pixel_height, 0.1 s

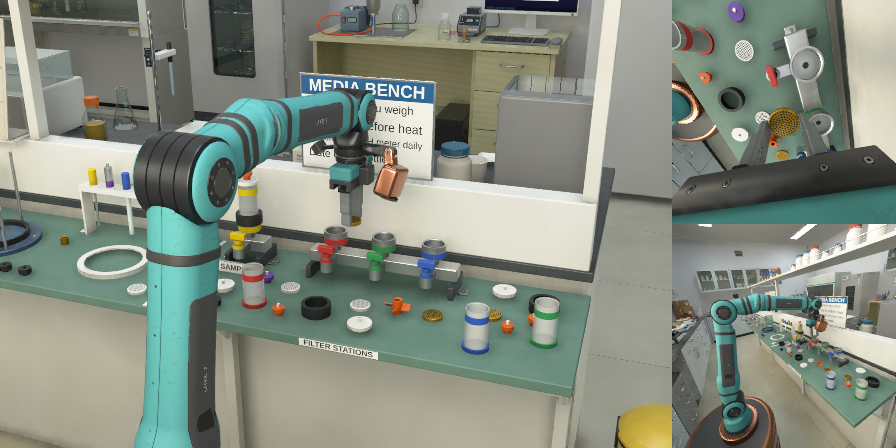R 25 630 1558, 0 100 -1, 43 1 90, 40. Camera 796, 0 38 92, 100 1 0

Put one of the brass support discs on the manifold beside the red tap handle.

R337207159501492501494
